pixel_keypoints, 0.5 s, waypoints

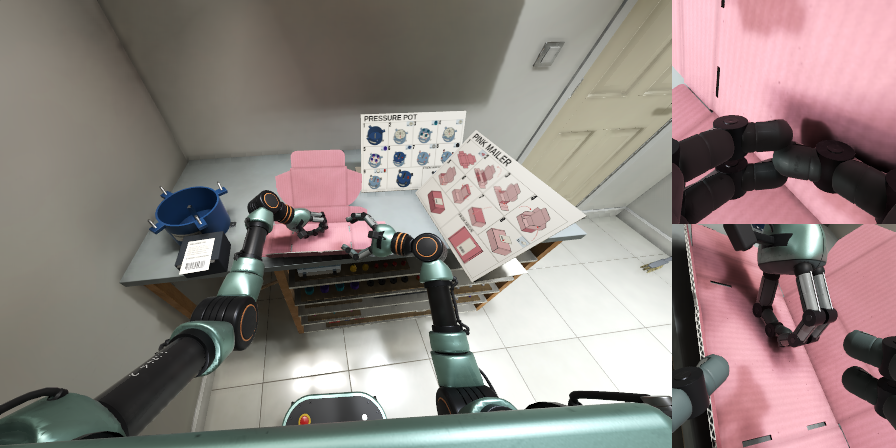R 38 30 674, -80 -13 59, 24 -97 10, 65, tips 0 -41 142, 12 41 143, -12 42 143. L -48 20 796, 67 31 68, -68 63 38, 0, tips 0 3 127, 12 -4 130, -12 -5 130. Base. Head -3 48. Camera 1422, 0 -67 -74

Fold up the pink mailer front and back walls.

R565482554531517541535480590t500498500i500500500m500500500 L459496516485514512487508512t500503501i500501499m500501499 B500500500
